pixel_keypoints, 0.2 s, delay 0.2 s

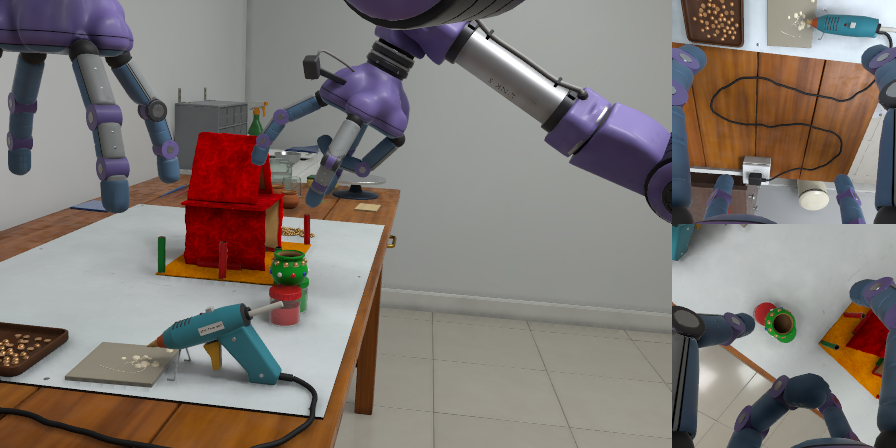R -19 -50 932, -46 85 25, 14 -21 97, 89, tips 0 -54 179, 98 0 179, 0 54 179, 26 0 113. L -254 -46 619, -5 98 21, 73 -11 68, 195, tips 0 110 179, 110 0 179, 0 -110 179, -110 0 179. Camera 344, 5 -98 -21

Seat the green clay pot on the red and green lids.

done
